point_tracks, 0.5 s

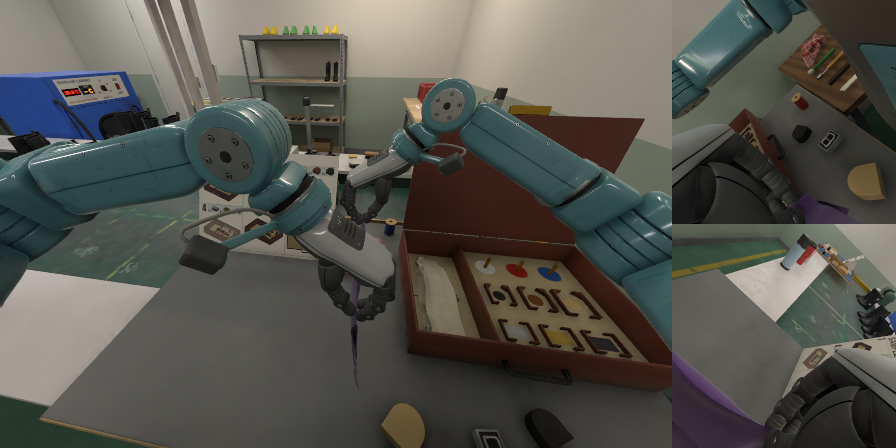R 57 -13 443, 0 80 60, -98 -10 14, 0, tips 16 45 122, 21 57 125, 4 61 124. L 22 107 284, 0 79 61, -98 -11 14, 0, tips 16 -43 122, 20 -57 125, 4 -57 125. Base. Head 0 37. Camera 489, 0 -80 -60
0: (369.4, 157.4, 0.371)
1: (369.0, 217.1, 0.442)
2: (358.9, 216.1, 0.445)
3: (0.016, 0.045, 0.122)
4: (0.021, 0.057, 0.125)
5: (0.004, 0.061, 0.124)
10: (358.6, 235.3, 0.211)
11: (344.9, 305.8, 0.286)
12: (360.6, 308.4, 0.283)
13: (0.016, -0.043, 0.122)
14: (0.020, -0.057, 0.125)
15: (0.004, -0.057, 0.125)
base: (0.000, 0.000, 0.000)
head: (0.001, 0.649)

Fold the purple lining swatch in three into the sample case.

0: (382.0, 134.7, 0.374)
1: (379.6, 197.6, 0.444)
2: (369.5, 196.8, 0.447)
3: (0.017, 0.051, 0.120)
4: (0.021, 0.049, 0.122)
5: (0.004, 0.062, 0.124)
10: (383.0, 195.1, 0.214)
11: (363.1, 275.4, 0.289)
12: (378.8, 277.5, 0.286)
13: (0.016, -0.050, 0.120)
14: (0.020, -0.049, 0.122)
15: (0.005, -0.054, 0.124)
head: (0.003, 0.648)
